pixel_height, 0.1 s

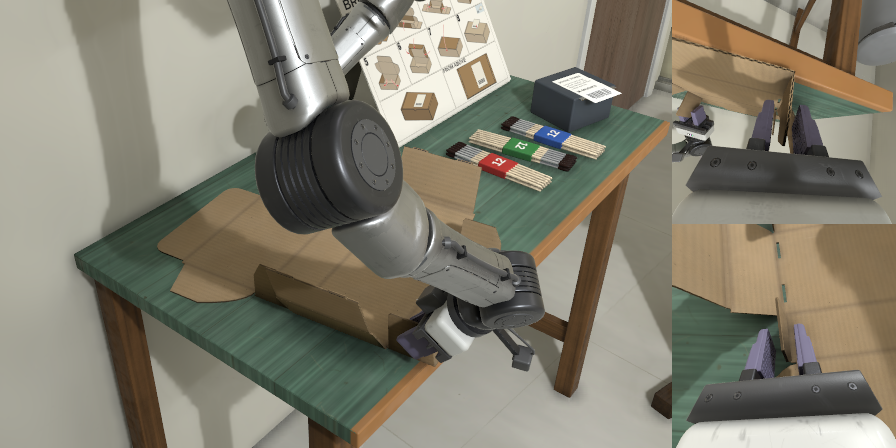R 18 722 1110, 61 67 -43, -50 -9 -86, 26. L 105 722 771, -52 76 38, -50 9 -86, 26. Base. Camera 770, 0 58 82, 100 1 0

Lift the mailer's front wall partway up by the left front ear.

R349195047500500500500 L417335046500500500474 B500500500
